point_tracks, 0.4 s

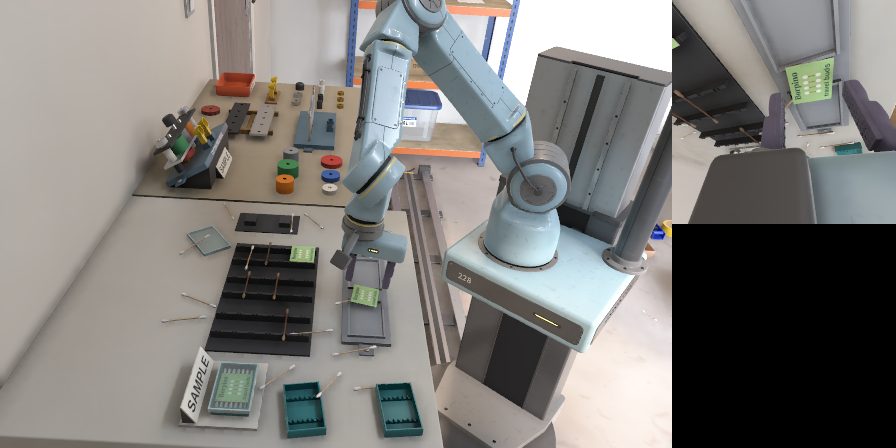R 30 86 951, -14 84 52, 98 21 -7, 52. Camera 639, 5 -84 -54
0: (364.1, 213.7, 0.889)
1: (332.0, 268.3, 0.954)
2: (372.9, 277.3, 0.948)

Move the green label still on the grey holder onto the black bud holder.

0: (364.6, 216.6, 0.892)
1: (332.6, 270.8, 0.957)
2: (373.3, 279.8, 0.951)
